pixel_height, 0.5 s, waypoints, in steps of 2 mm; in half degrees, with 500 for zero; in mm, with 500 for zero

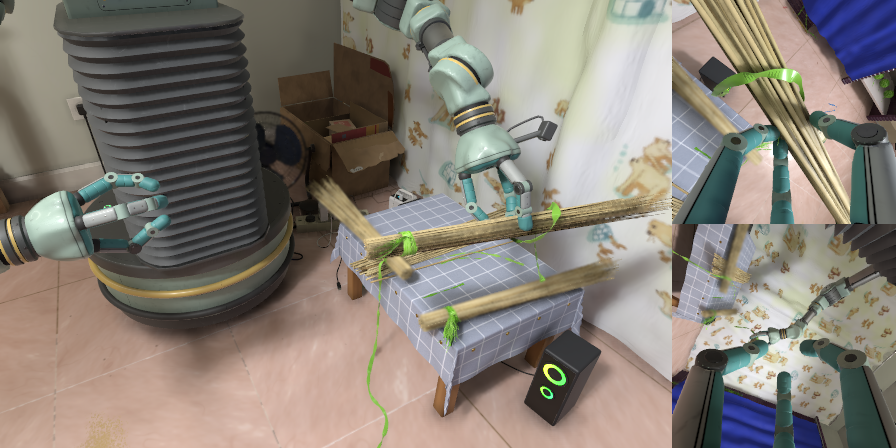R -260 304 510, 86 0 51, 0 -100 -1, 42, tips 0 -29 147, 25 15 147, -25 14 147. L 254 358 529, 28 77 -57, 16 -62 -77, 28, tips 0 41 147, 8 -10 147, -8 -10 147. Camera 834, -1 56 83, 100 2 0

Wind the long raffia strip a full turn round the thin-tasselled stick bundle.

R154203265500500500501t500500500i501500500m500500500 L528266213485487495486t500470490i487520488m515518488
